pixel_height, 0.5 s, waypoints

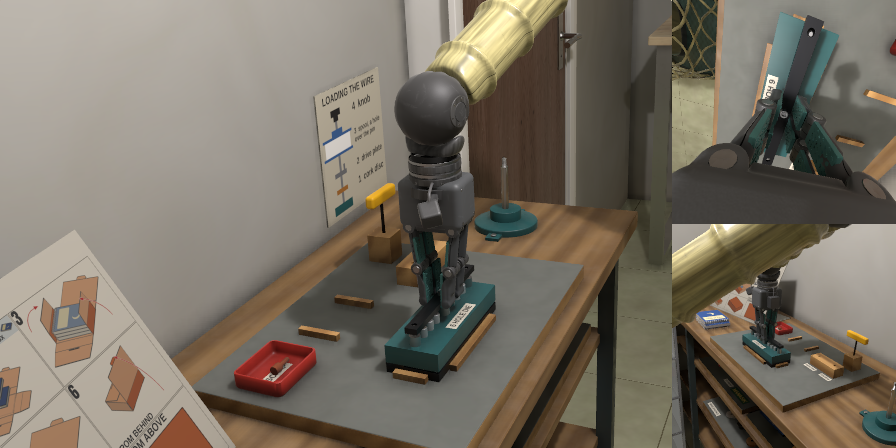R 89 470 978, 0 100 0, -88 0 48, 16. Base. Camera 568, -3 36 93, 100 10 0

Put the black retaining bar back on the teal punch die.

R441290092500500500484 B500500500
